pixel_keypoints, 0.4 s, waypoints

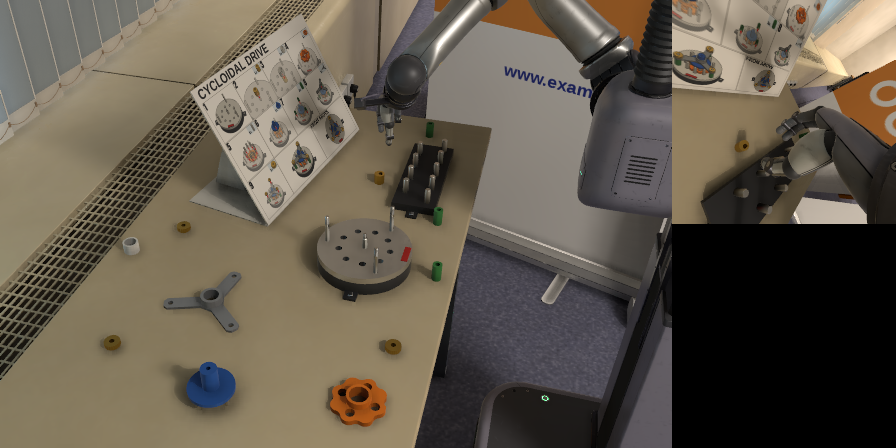R 103 -184 1497, 1 79 61, -12 -61 79, 38, tips 13 14 104, 20 64 105, 5 64 105, -9 34 55. Base. Camera 903, 0 -79 -61

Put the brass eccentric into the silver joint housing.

R544333545539417545545398540t500500500i500500500m500500500r501500500 B500500500
